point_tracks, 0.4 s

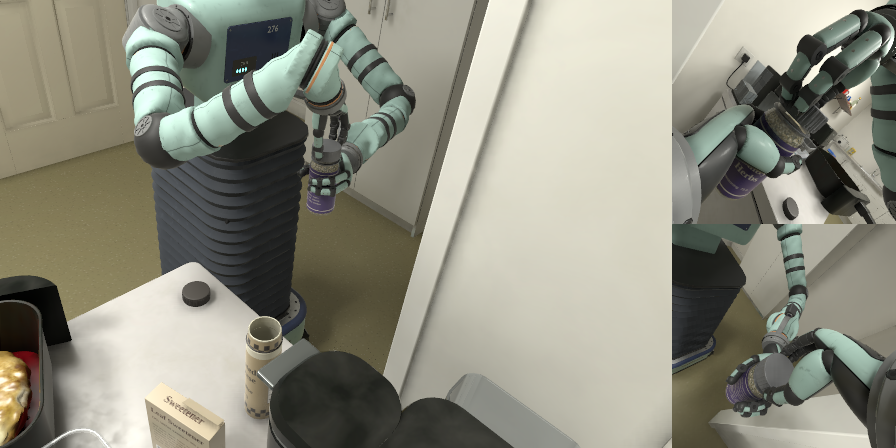R -16 -134 890, -12 79 60, 48 -48 73, 43, tips 10 10 104, 18 65 105, 3 65 105. L -48 -80 905, -83 24 -50, -54 -55 64, 23, tips 13 -20 103, 18 -56 104, 4 -56 104. Camera 1526, 12 -80 -59
0: (334.0, 80.1, 0.818)
1: (316.8, 152.9, 0.867)
2: (334.6, 139.6, 0.913)
3: (0.010, 0.010, 0.104)
4: (0.018, 0.065, 0.105)
5: (0.003, 0.065, 0.105)
10: (362.5, 165.4, 0.965)
11: (301.9, 171.8, 0.919)
12: (314.2, 183.9, 0.891)
13: (0.013, -0.020, 0.103)
14: (0.018, -0.056, 0.104)
15: (0.004, -0.056, 0.104)

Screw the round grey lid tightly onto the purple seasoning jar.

0: (336.0, 80.5, 0.819)
1: (315.1, 147.8, 0.882)
2: (340.1, 144.9, 0.901)
3: (0.014, 0.041, 0.096)
4: (0.017, 0.046, 0.101)
5: (0.004, 0.053, 0.102)
10: (355.2, 160.7, 0.976)
11: (305.7, 177.1, 0.906)
12: (314.1, 182.6, 0.895)
13: (0.016, -0.046, 0.095)
14: (0.017, -0.041, 0.100)
15: (0.004, -0.050, 0.102)
